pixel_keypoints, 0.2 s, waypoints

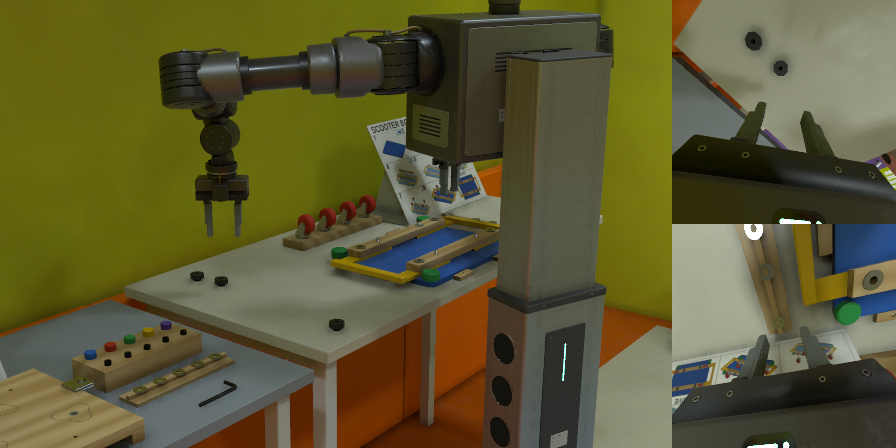R 315 -98 2641, 0 96 27, -62 21 -76, 44. L -245 14 2081, 0 96 28, 100 0 -1, 49. Base. Camera 727, 0 -96 -28

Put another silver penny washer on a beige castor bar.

R614390505618449505606455505 L386429500 B500500500
